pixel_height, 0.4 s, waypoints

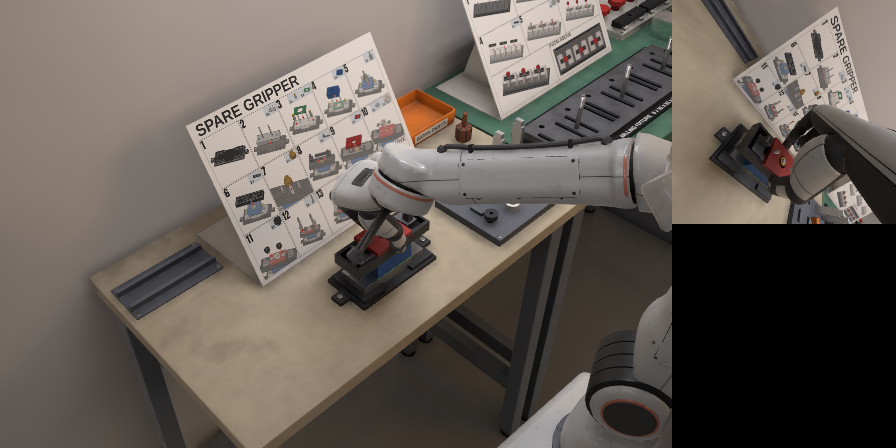R 42 850 916, 30 91 28, -67 -1 74, 33, tips 21 30 177, 21 105 178, 9 64 89, -15 61 79, -31 59 72. Base. Camera 942, -3 67 74, 100 4 0

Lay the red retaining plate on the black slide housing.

R381234090500500500505t500496500i500503500m500499501r500500500l501500500 B500500500
